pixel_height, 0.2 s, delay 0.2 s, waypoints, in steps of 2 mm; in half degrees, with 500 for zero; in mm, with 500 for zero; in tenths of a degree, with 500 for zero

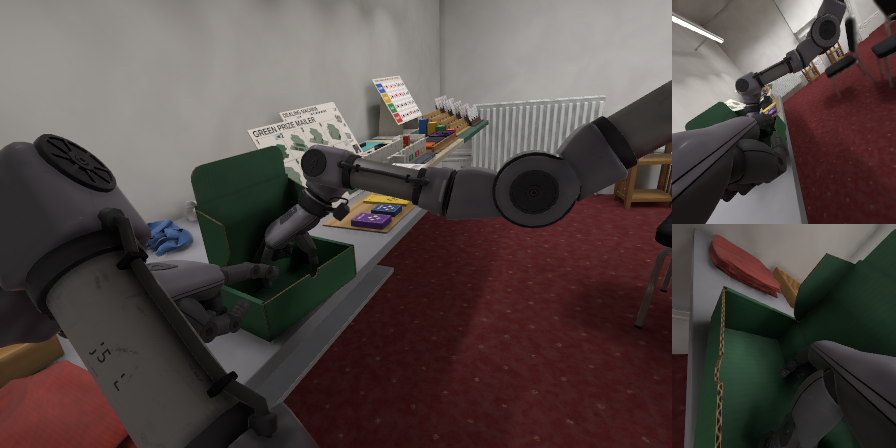R -125 344 645, -5 100 6, -98 -4 -20, 72, tips 15 3 124, 24 90 125, 5 90 125, -11 40 66, -27 38 60. L -148 251 326, 10 97 22, -42 24 -88, 0, tips 31 -82 89, 30 -143 97, 5 -40 64, -11 -38 59, -27 -36 54. Base. Camera 1150, -4 36 93, 99 11 0

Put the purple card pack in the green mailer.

R289249433500500500499t500500500i500500500m500499500r500500499l500500498 L220347450t500500500i500499499m500500500r500500500l500501500 B500499500
